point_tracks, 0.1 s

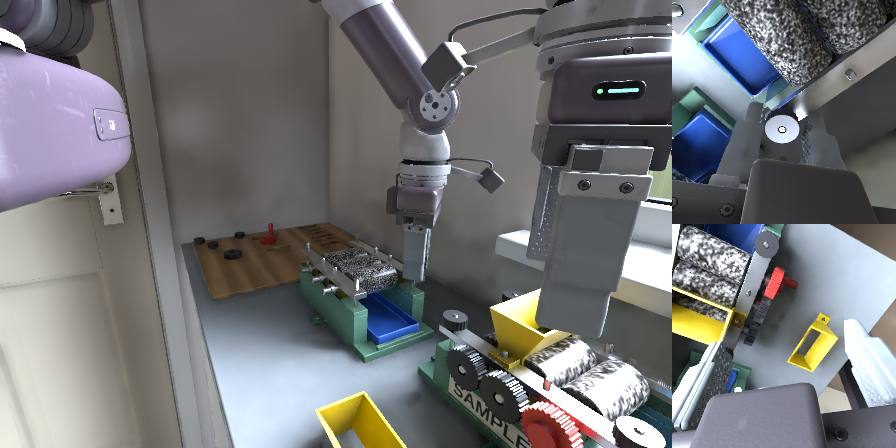R 146 31 221, 0 96 29, -44 26 -86, 94. L 119 61 498, -1 96 29, 38 -26 89, 34. Base. Camera 304, 0 -96 -28
0: (598.0, 73.0, 0.187)
1: (547.7, 243.5, 0.270)
2: (570.6, 312.3, 0.172)
10: (421.2, 184.5, 0.464)
11: (417.5, 257.8, 0.523)
12: (411.4, 271.4, 0.474)
base: (0.000, 0.000, 0.000)

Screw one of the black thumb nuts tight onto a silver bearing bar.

0: (597.9, 73.0, 0.187)
1: (547.8, 243.6, 0.270)
2: (570.6, 312.4, 0.172)
10: (420.8, 184.4, 0.464)
11: (416.7, 257.8, 0.523)
12: (411.1, 271.5, 0.474)
